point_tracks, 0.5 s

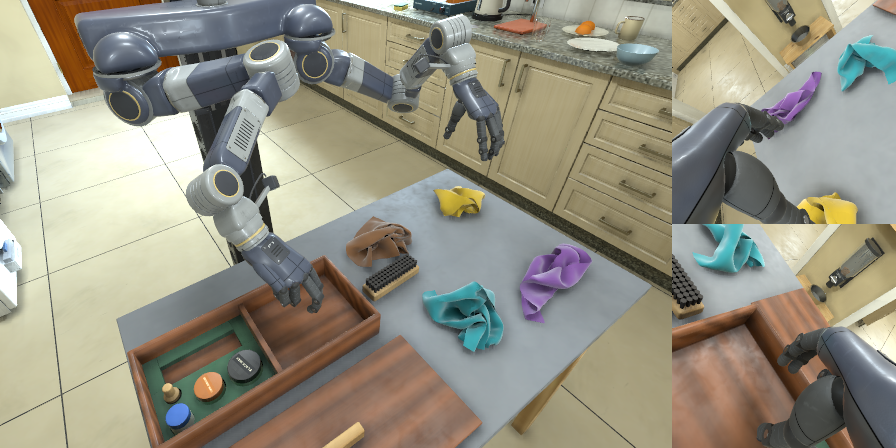R -75 130 684, 3 76 65, 88 29 -38, 64, tips 15 8 125, 23 86 125, 6 86 126, -10 40 66, -22 39 60. L 298 -182 858, 3 76 65, -53 -54 65, 96, tips 15 12 123, 21 -106 124, 4 -106 125, -13 -107 122, -28 -104 102. Base. Camera 654, -3 -76 -65
0: (286.3, 246.9, 0.606)
1: (275.0, 286.2, 0.699)
2: (313.4, 302.7, 0.668)
3: (0.015, 0.008, 0.125)
4: (0.023, 0.086, 0.125)
5: (0.006, 0.086, 0.126)
6: (-0.010, 0.040, 0.066)
7: (-0.022, 0.039, 0.060)
10: (476.7, 91.6, 0.781)
11: (446.7, 133.7, 0.896)
12: (485.3, 154.0, 0.820)
13: (0.015, 0.012, 0.123)
14: (0.021, -0.106, 0.124)
15: (0.004, -0.106, 0.125)
16: (-0.013, -0.107, 0.122)
17: (-0.028, -0.104, 0.102)
base: (0.000, 0.000, 0.000)

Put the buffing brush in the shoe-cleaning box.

0: (341.9, 222.0, 0.649)
1: (327.0, 259.3, 0.749)
2: (359.7, 279.7, 0.706)
6: (-0.010, 0.040, 0.065)
7: (-0.022, 0.039, 0.059)
10: (476.5, 91.8, 0.781)
11: (446.6, 133.9, 0.897)
12: (485.2, 154.1, 0.821)
